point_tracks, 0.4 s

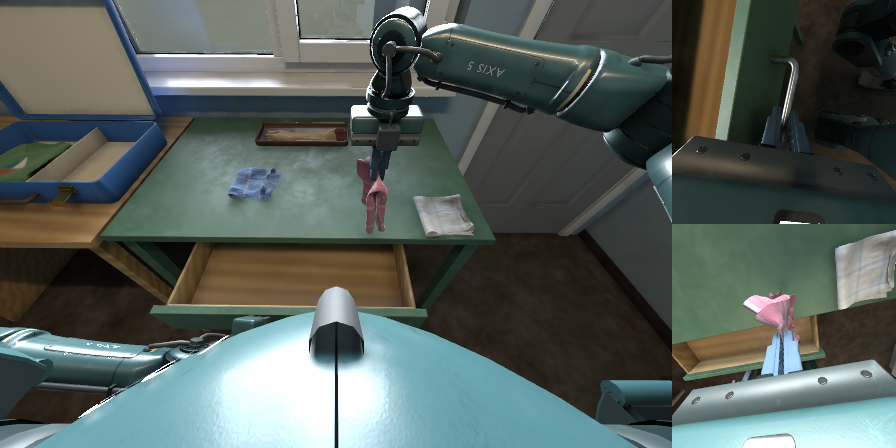R 80 -98 464, 0 65 76, 100 0 0, 3. L -113 242 499, 38 22 90, -1 97 -23, 10. Base. Head 0 50. Camera 1207, 0 -65 -76
0: (386.4, 110.3, 0.373)
1: (370.4, 172.5, 0.464)
2: (382.3, 172.5, 0.464)
10: (238.1, 354.6, 0.391)
11: (280.5, 346.6, 0.495)
12: (281.4, 331.0, 0.502)
base: (0.000, 0.000, 0.000)
head: (0.001, 0.869)

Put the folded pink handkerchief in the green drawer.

0: (386.7, 110.2, 0.372)
1: (370.3, 172.5, 0.464)
2: (382.7, 172.5, 0.464)
10: (237.1, 362.7, 0.382)
11: (281.2, 358.0, 0.481)
12: (282.1, 346.9, 0.488)
